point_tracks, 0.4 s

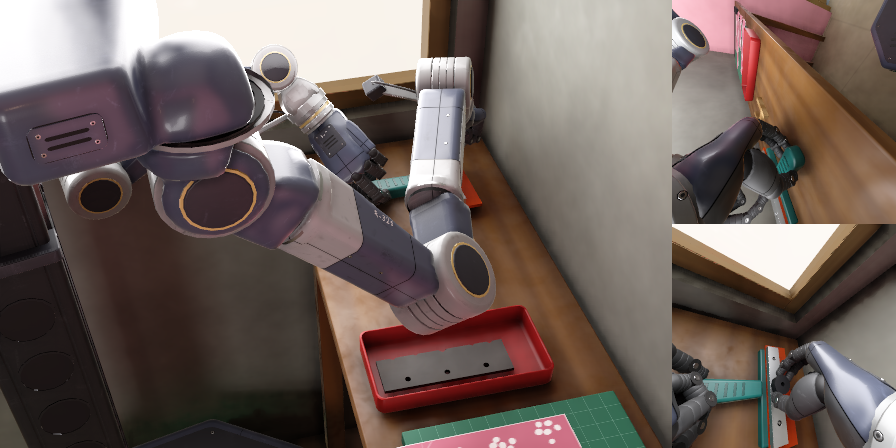R 164 -97 1303, 3 76 65, 29 -63 72, 21, tips 15 29 124, 24 66 125, 6 65 125, -10 40 59, -21 40 54. L 59 -57 1304, 61 38 70, -31 -70 64, 27, tips 16 -25 124, 24 -67 125, 6 -66 125, -10 -43 56, -22 -42 51. Base. Camera 1638, -3 -75 -66
0: (446.0, 92.6, 1.224)
1: (439.2, 167.5, 1.288)
2: (444.6, 151.8, 1.317)
3: (0.015, 0.029, 0.124)
4: (0.024, 0.066, 0.125)
5: (0.006, 0.065, 0.125)
6: (-0.010, 0.040, 0.059)
7: (-0.021, 0.040, 0.054)
10: (325.3, 151.7, 1.220)
11: (368.2, 175.6, 1.319)
12: (378.5, 196.0, 1.289)
13: (0.016, -0.025, 0.124)
14: (0.024, -0.067, 0.125)
15: (0.006, -0.066, 0.125)
16: (-0.010, -0.043, 0.056)
17: (-0.022, -0.042, 0.051)
base: (0.000, 0.000, 0.000)

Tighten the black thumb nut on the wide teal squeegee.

0: (446.2, 92.0, 1.225)
1: (434.8, 161.5, 1.299)
2: (449.4, 156.5, 1.307)
3: (0.017, 0.053, 0.115)
4: (0.022, 0.053, 0.121)
5: (0.005, 0.053, 0.120)
6: (-0.010, 0.041, 0.058)
7: (-0.021, 0.041, 0.052)
10: (325.1, 151.6, 1.220)
11: (369.6, 178.5, 1.314)
12: (376.7, 192.5, 1.294)
13: (0.019, -0.059, 0.111)
14: (0.021, -0.050, 0.120)
15: (0.005, -0.049, 0.118)
17: (-0.021, -0.041, 0.051)
